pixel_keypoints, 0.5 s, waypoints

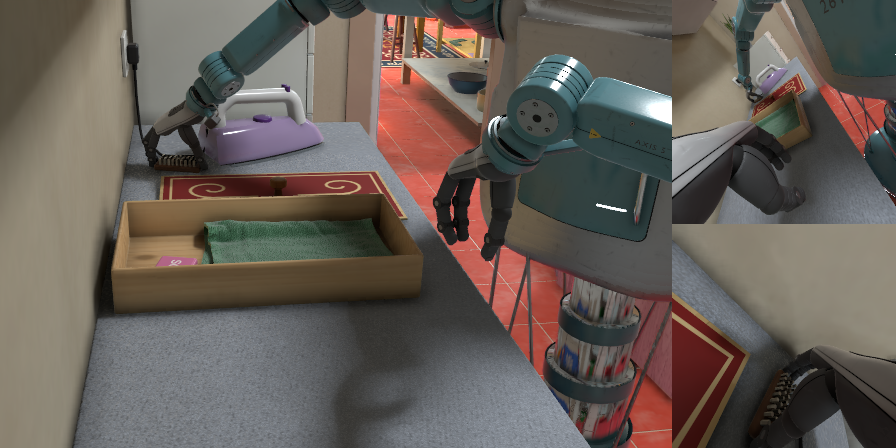R -320 -126 1607, 0 78 62, -99 -9 11, 91, tips 15 -7 125, 21 98 126, 4 99 125. L 161 18 932, -3 92 40, 50 36 -79, 37, tips 16 -21 124, 21 -72 125, 4 -72 125. Base. Camera 1404, 4 -92 -40

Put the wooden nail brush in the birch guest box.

R333294463364378465318372464t501517503i500490501m500494500 L646376500652537498619508502t500500500i500500500m500500500 B500500500
